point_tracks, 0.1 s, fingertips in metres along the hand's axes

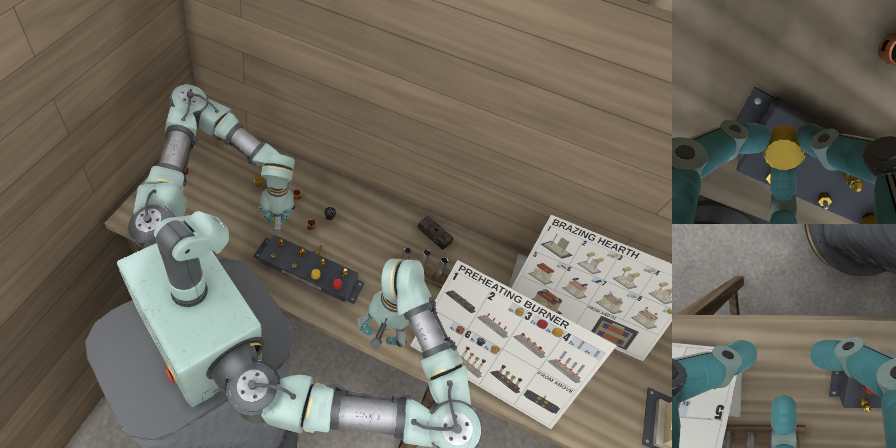R 107 246 1221, -10 58 81, -58 -70 43, 41, tips 0 -29 147, 25 14 147, -25 14 147. L -175 -9 1557, -10 58 81, 81 -42 40, 20, tips 0 18 146, 16 -9 146, -15 -9 146. Base. Camera 2232, 10 -58 -81
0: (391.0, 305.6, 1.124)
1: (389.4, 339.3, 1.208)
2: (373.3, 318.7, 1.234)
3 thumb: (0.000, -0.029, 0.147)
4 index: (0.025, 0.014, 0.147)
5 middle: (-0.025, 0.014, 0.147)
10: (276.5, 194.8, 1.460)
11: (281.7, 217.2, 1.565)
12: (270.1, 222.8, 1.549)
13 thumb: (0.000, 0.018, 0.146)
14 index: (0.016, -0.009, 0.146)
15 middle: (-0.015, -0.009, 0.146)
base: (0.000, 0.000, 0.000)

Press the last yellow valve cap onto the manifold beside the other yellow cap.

0: (391.1, 305.6, 1.124)
1: (389.4, 339.3, 1.208)
2: (373.3, 318.7, 1.234)
4 index: (0.025, 0.015, 0.147)
5 middle: (-0.025, 0.015, 0.147)
10: (286.8, 214.1, 1.429)
11: (289.3, 236.8, 1.531)
12: (281.9, 240.6, 1.521)
13 thumb: (0.000, 0.004, 0.140)
14 index: (-0.001, 0.001, 0.136)
15 middle: (0.001, 0.002, 0.136)
